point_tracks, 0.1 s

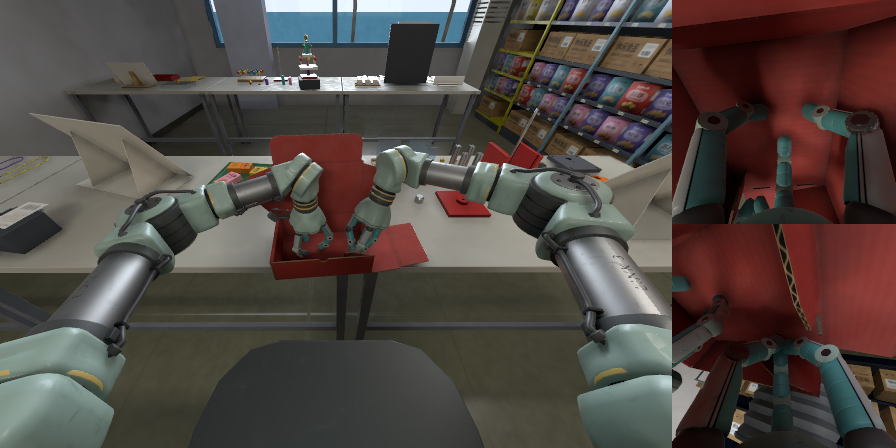R 54 68 604, -34 84 43, 75 52 -41, 0, tips 0 -9 146, 3 4 144, -9 0 147. L -74 64 657, 0 72 69, -49 -60 63, 43, tips 0 32 145, 25 -14 144, -25 -14 144. Base. Head 0 42. Camera 507, 0 -74 -68
0: (373.5, 210.1, 0.552)
1: (352.0, 246.3, 0.608)
2: (357.8, 250.5, 0.600)
3: (0.000, -0.009, 0.146)
4: (0.003, 0.004, 0.144)
5: (-0.009, 0.000, 0.147)
10: (306.1, 214.2, 0.574)
11: (305.3, 237.8, 0.677)
12: (314.4, 252.2, 0.637)
13: (0.000, 0.032, 0.145)
14: (0.025, -0.014, 0.144)
15: (-0.025, -0.014, 0.144)
base: (0.000, 0.000, 0.000)
head: (0.000, 0.742)

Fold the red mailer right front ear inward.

0: (365.5, 214.0, 0.542)
1: (346.7, 251.0, 0.600)
2: (352.7, 255.0, 0.592)
3: (0.000, -0.006, 0.144)
4: (0.003, 0.000, 0.143)
5: (-0.003, -0.001, 0.145)
10: (306.4, 218.4, 0.583)
11: (305.0, 240.7, 0.688)
12: (315.1, 257.2, 0.641)
13: (0.000, 0.035, 0.146)
14: (0.030, -0.017, 0.146)
15: (-0.029, -0.017, 0.146)
